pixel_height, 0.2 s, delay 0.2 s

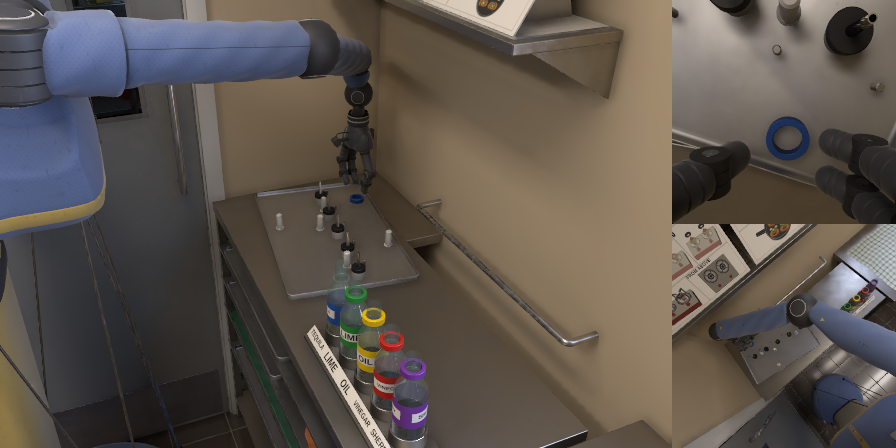R 58 851 1710, 0 100 -1, -51 1 86, 49, tips 0 -37 177, 15 35 178, -15 35 178. Base. Camera 919, 0 50 86, 100 0 0

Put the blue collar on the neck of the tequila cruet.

R357181067501500499499t500500500i500501500m500500500 B500500500
